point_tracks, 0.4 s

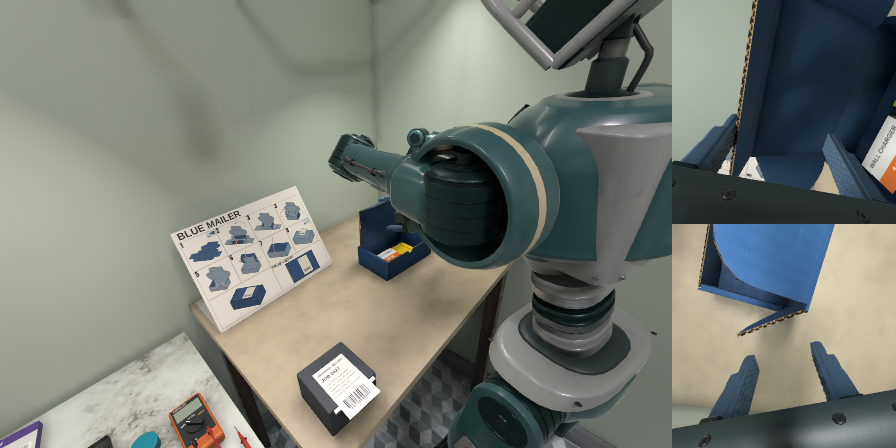R 269 -101 1100, -4 92 39, -92 -19 35, 54. L 162 -33 961, -55 0 84, 30 93 20, 85. Base. Camera 615, -10 -88 -46
0: (413.7, 162.7, 1.053)
1: (419.2, 197.1, 1.087)
2: (398.8, 193.8, 1.113)
10: (414.9, 211.5, 0.860)
11: (390.3, 228.0, 0.971)
12: (381.5, 197.1, 0.950)
base: (0.000, 0.000, 0.000)

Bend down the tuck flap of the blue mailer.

0: (413.6, 162.5, 1.053)
1: (419.1, 197.0, 1.087)
2: (398.7, 193.7, 1.113)
10: (414.4, 223.7, 0.879)
11: (390.5, 239.0, 0.989)
12: (381.7, 209.0, 0.970)
